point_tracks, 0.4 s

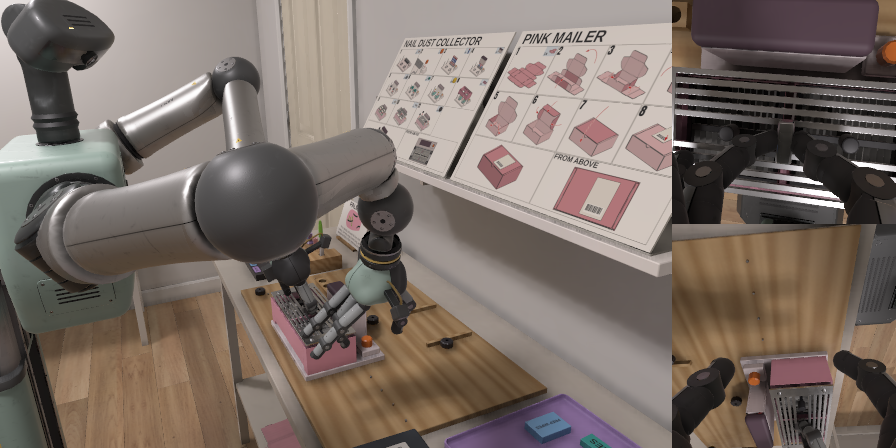R 57 174 841, -5 84 53, -93 16 -34, 74, tips 0 -47 145, 23 102 129, 0 45 146, -23 102 129. L -57 166 1080, 30 79 54, 40 41 -82, 6, tips 0 13 144, 23 -89 140, 0 -10 146, -23 -78 145. Base. Camera 614, -4 -95 -32
0: (377.0, 272.2, 0.777)
1: (396.2, 324.6, 0.857)
2: (343.2, 338.4, 0.825)
3: (0.000, -0.047, 0.145)
4: (0.023, 0.102, 0.129)
5: (0.000, 0.045, 0.146)
6: (-0.023, 0.102, 0.129)
10: (287.5, 259.5, 1.016)
11: (309.8, 306.4, 1.070)
12: (305.4, 299.8, 1.091)
13: (0.000, 0.013, 0.144)
14: (0.023, -0.089, 0.140)
15: (0.000, -0.010, 0.146)
16: (-0.023, -0.078, 0.145)
base: (0.000, 0.000, 0.000)

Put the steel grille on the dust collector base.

0: (376.8, 272.1, 0.777)
1: (396.3, 324.4, 0.857)
2: (342.9, 338.3, 0.825)
4: (0.023, 0.102, 0.130)
10: (287.8, 263.0, 1.017)
11: (309.7, 308.9, 1.074)
12: (306.2, 303.7, 1.090)
13: (0.000, -0.007, 0.134)
15: (0.000, 0.018, 0.129)
16: (-0.023, -0.079, 0.145)
